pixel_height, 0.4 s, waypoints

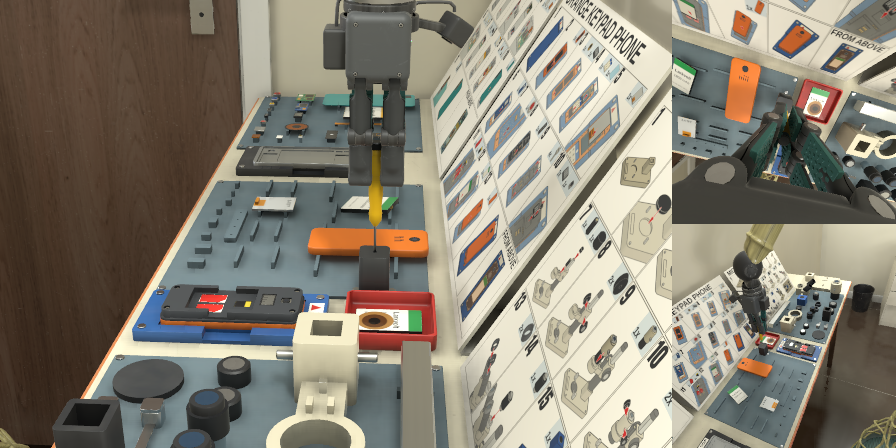R 37 272 781, -1 100 0, -7 0 -100, 6. Base. Camera 404, 0 39 92, 100 0 0

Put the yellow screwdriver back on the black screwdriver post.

R375186110500500500494 B500500500
